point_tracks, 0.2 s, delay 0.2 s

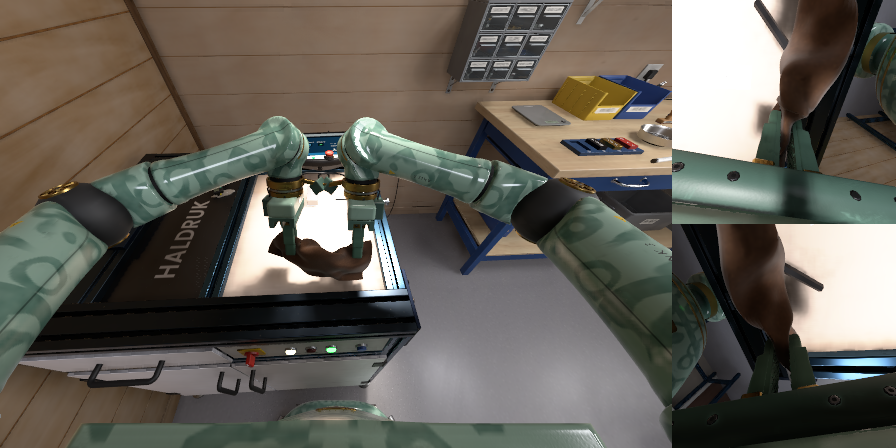R 44 54 477, -1 90 43, 3 -43 90, 12. L -96 50 483, -1 90 44, -3 43 -90, 9. Base. Head 0 49. Camera 1388, 0 -66 -75
0: (359.3, 194.8, 0.425)
1: (356.3, 252.8, 0.463)
2: (355.5, 244.6, 0.492)
10: (285.8, 192.6, 0.431)
11: (289.1, 249.7, 0.470)
12: (291.8, 242.6, 0.496)
base: (0.000, 0.000, 0.000)
head: (0.000, 0.850)

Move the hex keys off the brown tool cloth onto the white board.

0: (358.3, 192.3, 0.440)
1: (355.5, 248.1, 0.480)
2: (354.8, 241.0, 0.507)
10: (288.0, 190.7, 0.446)
11: (291.2, 245.7, 0.486)
12: (293.6, 239.4, 0.511)
head: (0.002, 0.851)
